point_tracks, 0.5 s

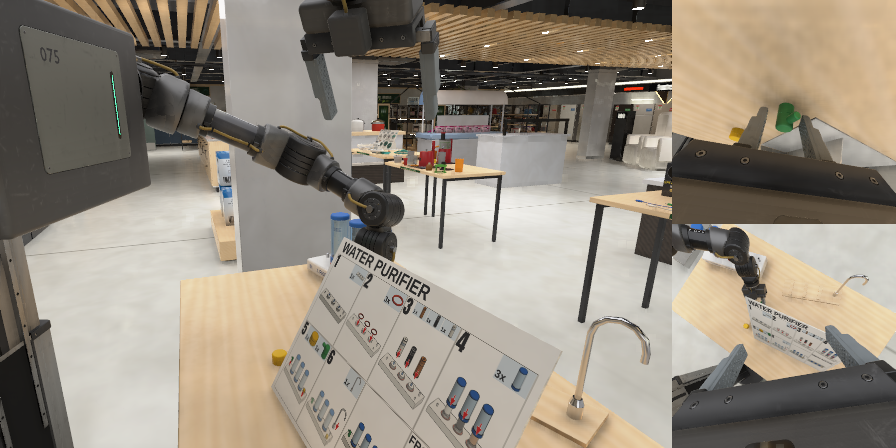R 46 -133 468, 22 71 66, 91 10 -41, 110. L 22 242 862, -31 94 -15, 78 16 -61, 45. Base. Camera 480, 0 -97 -26
0: (356.4, -10.0, 0.388)
1: (324.6, 106.3, 0.495)
2: (434.0, 104.8, 0.441)
10: (362.5, 283.7, 0.880)
11: (358.1, 344.4, 0.843)
12: (333.4, 334.2, 0.882)
base: (0.000, 0.000, 0.000)

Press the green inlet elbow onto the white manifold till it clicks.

0: (356.0, -10.2, 0.388)
1: (324.4, 106.3, 0.495)
2: (433.8, 104.6, 0.441)
10: (362.5, 283.7, 0.880)
11: (350.8, 341.4, 0.854)
12: (340.2, 337.0, 0.871)
